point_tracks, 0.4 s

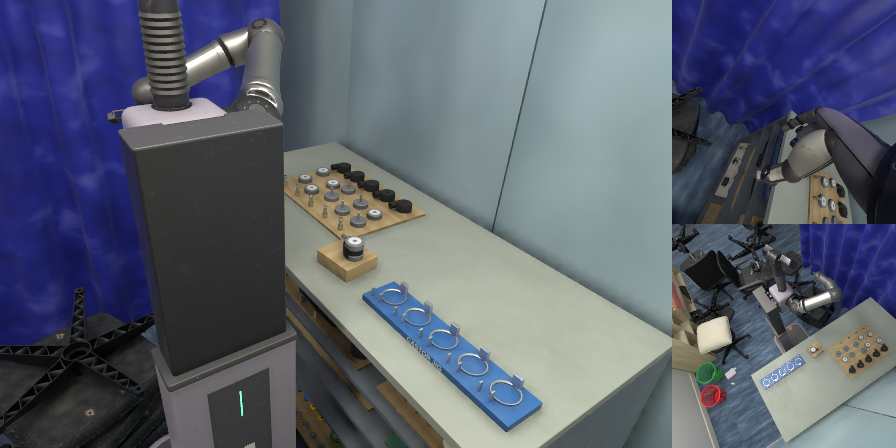R -477 -191 1284, -4 86 50, -32 -49 81, 42, tips 13 2 104, 13 76 106, 5 36 63, -8 34 56. Base. Camera 763, 4 -86 -51
0: (144.7, 104.3, 1.224)
1: (151.9, 154.1, 1.259)
2: (151.5, 145.5, 1.309)
3: (0.013, 0.002, 0.104)
4: (0.013, 0.076, 0.106)
5: (0.005, 0.036, 0.063)
6: (-0.008, 0.034, 0.056)
base: (0.000, 0.000, 0.000)

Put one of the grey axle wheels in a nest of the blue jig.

0: (187.0, 106.9, 1.314)
1: (191.1, 153.4, 1.348)
2: (192.7, 145.1, 1.401)
4: (0.013, 0.076, 0.105)
5: (0.005, 0.037, 0.063)
